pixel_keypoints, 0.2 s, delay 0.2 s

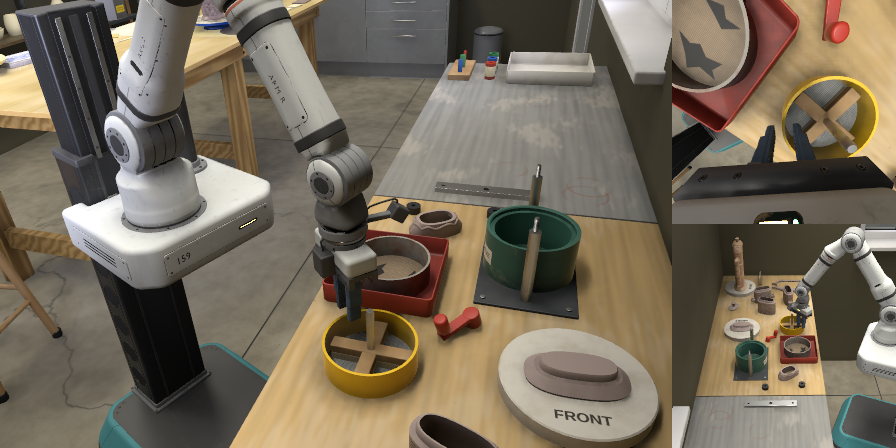R 20 126 832, 7 86 50, 44 43 -79, 24. Base. Camera 594, -6 -86 -51

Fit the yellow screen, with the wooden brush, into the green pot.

R508543515509632503515644526
